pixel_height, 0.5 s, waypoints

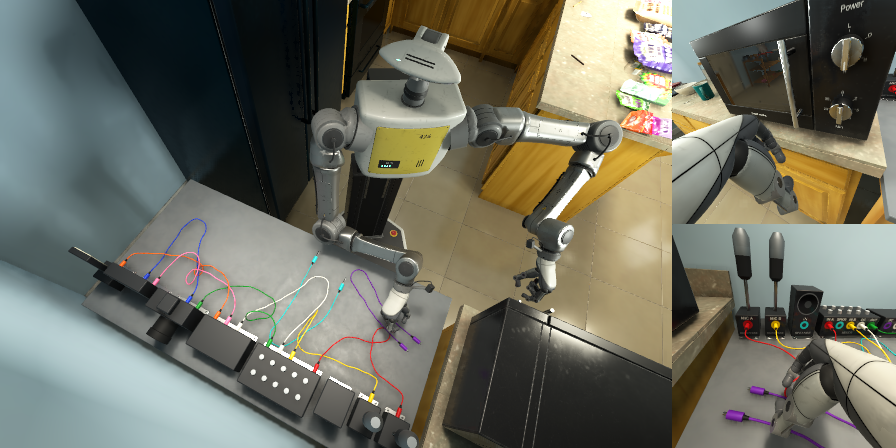R 272 1159 225, 33 87 -37, -75 1 -66, 9, tips 17 33 122, 18 69 123, 7 47 80, -11 43 71. L 677 1067 327, -35 93 -12, -32 0 95, 10, tips 17 -32 123, 18 -70 124, 7 -47 81, -11 -43 71. Base. Camera 1229, 3 88 47, 100 -4 0

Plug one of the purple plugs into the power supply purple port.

R408326059499492500501t500500500i500499500m500500499r500500500 L519290162500500500501t500500500i500500500m500500500r500500500 B500500500
